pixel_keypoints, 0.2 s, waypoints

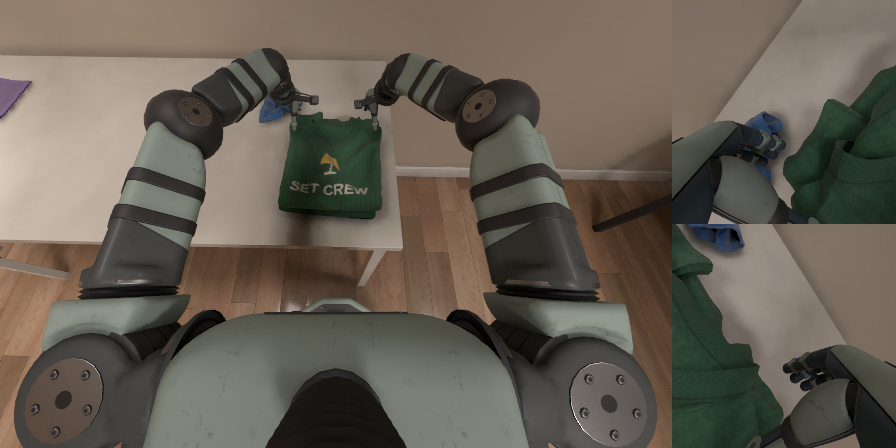R 106 -319 728, 1 46 89, -17 -87 46, 81, tips 13 -9 103, 18 88 105, 3 88 105, -11 88 102. L -121 -321 729, 0 47 88, -1 88 -47, 81, tips 13 9 104, 18 -87 105, 3 -88 105, -10 -88 102. Base. Head 0 66. Camera 1415, 0 -40 -92

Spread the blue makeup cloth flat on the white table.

R543268458540348466532314465t500500500i500500501m500500500r501500500 L450267459456348468459312467t500500501i500500500m500500500r500501500 B500500500
